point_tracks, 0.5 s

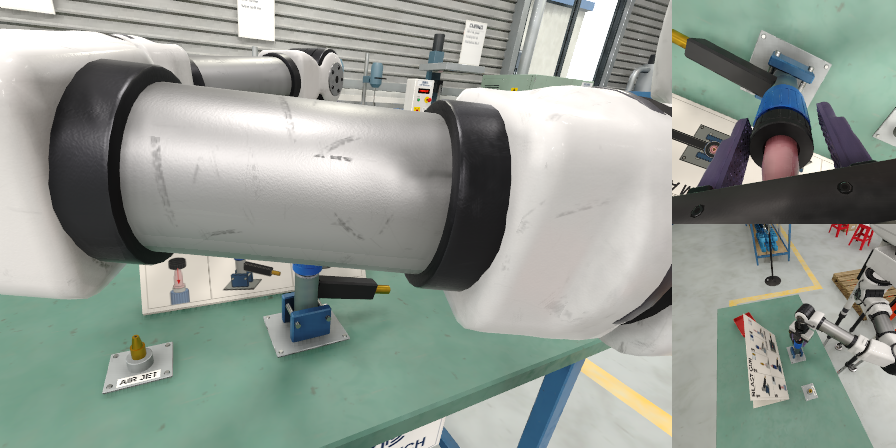R -42 26 498, -5 92 38, -48 31 -82, 58. Base. Camera 373, 6 -93 -37
0: (308.8, 160.1, 0.453)
1: (320.5, 231.6, 0.530)
2: (291.9, 250.0, 0.466)
base: (0.000, 0.000, 0.000)

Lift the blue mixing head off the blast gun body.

0: (310.1, 160.2, 0.453)
1: (312.5, 237.2, 0.509)
2: (302.8, 243.5, 0.487)
